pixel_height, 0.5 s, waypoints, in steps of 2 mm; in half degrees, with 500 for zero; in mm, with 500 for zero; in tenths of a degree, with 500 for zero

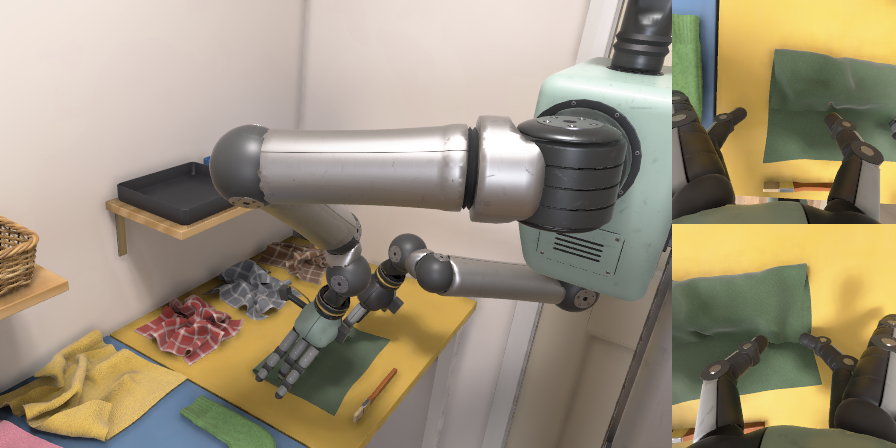R 95 705 1060, -37 89 25, 55 0 84, 36, tips 0 -28 145, 23 101 130, 0 26 147, -23 100 131. L -15 680 887, -31 93 21, 50 -2 87, 92, tips 0 59 146, 23 -102 130, 0 -52 147, -23 -102 129. Base. Camera 1549, 3 41 91, 100 -8 0

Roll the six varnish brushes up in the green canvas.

R352322420499500498501t500500500i500501499m500500500r500503497 L298360430500500500466t500485499i500499499m500522500r500500500 B500500500
